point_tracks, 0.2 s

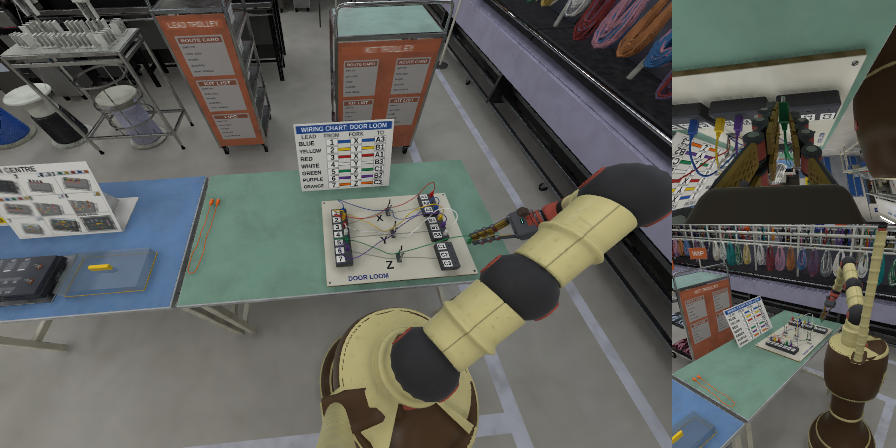R 531 55 912, -71 36 60, -2 85 -53, 12. Base. Head -13 57. Camera 896, -1 -54 -84
0: (512.8, 226.5, 0.840)
1: (474.8, 234.0, 0.921)
2: (477.2, 241.4, 0.904)
base: (0.000, 0.000, 0.000)
head: (-0.219, 0.999)

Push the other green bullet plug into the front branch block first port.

0: (505.9, 229.2, 0.846)
1: (467.8, 235.9, 0.915)
2: (469.2, 240.6, 0.905)
